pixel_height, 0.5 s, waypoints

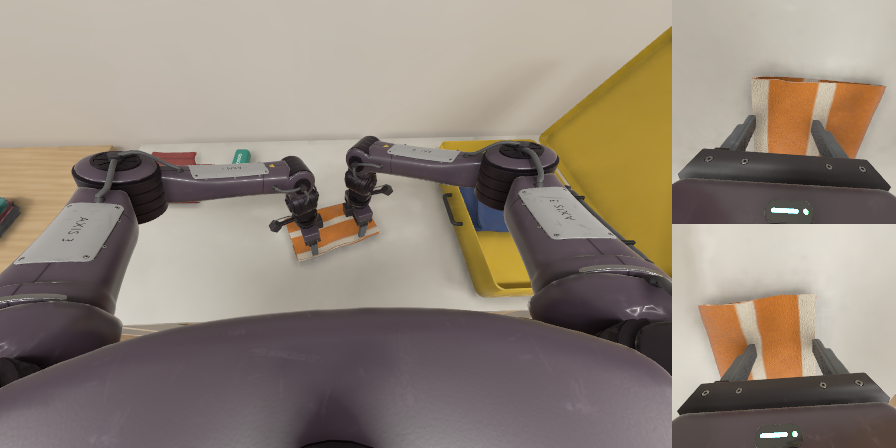R 69 662 380, 2 100 -6, 34 -6 -94, 80. L -82 669 318, 2 100 -7, -34 7 94, 80. Base. Head -3 60. Camera 704, 0 87 50, 100 0 0

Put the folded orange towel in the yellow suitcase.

R354218051503500501497 L307234044503501502498 B500500500
